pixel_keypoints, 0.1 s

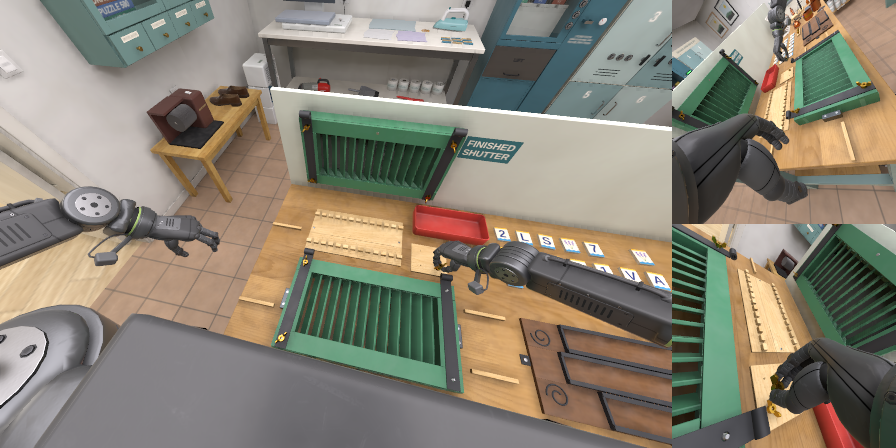R 299 118 640, 0 57 82, -54 -69 48, 8, tips 12 27 104, 19 47 105, 5 48 105, -8 35 47, -18 35 43. L -329 62 540, 0 57 82, -95 25 -18, 53, tips 13 -6 104, 20 -72 105, 6 -72 105, -8 -34 55, -18 -33 50. Base. Camera 689, 0 -57 -82

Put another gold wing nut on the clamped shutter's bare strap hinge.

R629543474611576483605569474t501508498i499495498m499495498r500500499l500500500 L334493500345544499381530501t500500500i500500500m500500500r500500500l500500499 B500500500
